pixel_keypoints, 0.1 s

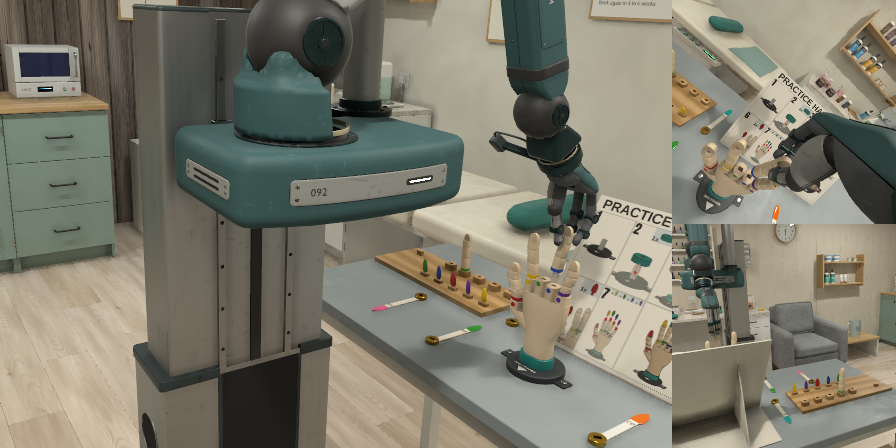R 371 18 1080, -5 95 32, 87 -12 49, 12, tips 14 33 124, 22 59 125, 4 60 126. Base. Camera 587, 5 -95 -31

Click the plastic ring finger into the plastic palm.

R739418501722526504730524499t500507498i499496499m500498499 B500500500
